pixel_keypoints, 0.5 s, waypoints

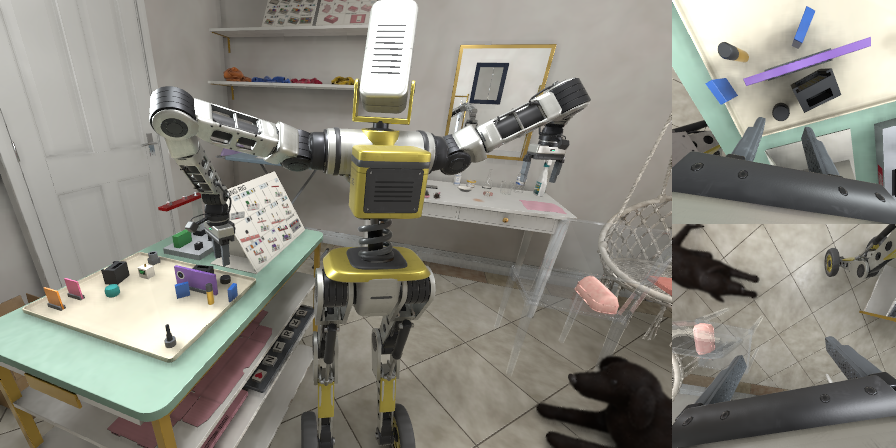R 737 -164 1095, -5 93 37, -99 1 -13, 110. L -362 107 952, -4 93 37, -67 -30 68, 52. Base. Camera 560, 4 -93 -37

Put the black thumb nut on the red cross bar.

R710381500 L385529525384572524394585525 B500500500
